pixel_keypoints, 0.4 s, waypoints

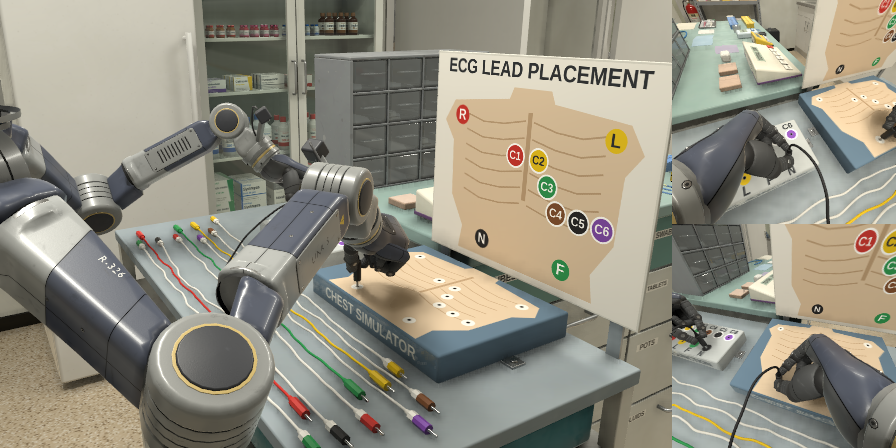R 34 58 921, -29 60 75, 86 -18 47, 0, tips 14 37 125, 16 58 126, 7 44 67, -10 42 60, -21 41 54. L -44 -5 1116, 21 94 -27, -90 8 -43, 0, tips 14 -36 125, 16 -58 126, 7 -44 67, -10 -41 59, -22 -40 54. Base. Camera 422, -1 -95 -31

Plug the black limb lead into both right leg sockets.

R550484501516560500528556500t501510497i502490497m500499501r500500499l500500500 L462405500471496501479495499t501489497i502509497m500500499r500499499l500500500 B500500500
